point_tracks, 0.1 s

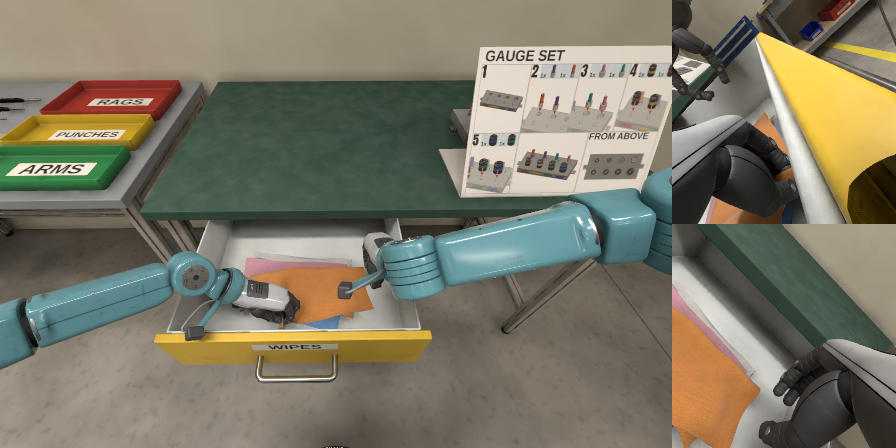R 73 99 576, 0 64 77, -7 -77 64, 30, tips 15 25 124, 21 69 125, 4 69 125. L -120 203 620, 9 65 75, -99 16 -1, 0, tips 17 -43 122, 21 -58 124, 5 -58 124. Base. Head 0 49. Camera 1310, 0 -66 -75
0: (378.7, 236.0, 0.483)
1: (373.5, 283.4, 0.560)
2: (369.7, 261.7, 0.591)
3: (0.015, 0.025, 0.124)
4: (0.021, 0.069, 0.125)
5: (0.004, 0.069, 0.125)
10: (263.5, 291.1, 0.530)
11: (274.7, 318.1, 0.620)
12: (283.8, 316.6, 0.620)
13: (0.017, -0.043, 0.122)
14: (0.021, -0.058, 0.124)
15: (0.005, -0.058, 0.124)
base: (0.000, 0.000, 0.000)
head: (0.000, 0.850)

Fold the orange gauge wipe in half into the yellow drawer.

0: (378.6, 236.0, 0.483)
1: (373.5, 283.5, 0.560)
2: (369.6, 261.6, 0.592)
10: (263.6, 291.1, 0.530)
11: (274.6, 318.1, 0.620)
12: (283.8, 316.6, 0.620)
13: (0.019, -0.062, 0.113)
14: (0.020, -0.042, 0.117)
15: (0.005, -0.051, 0.121)
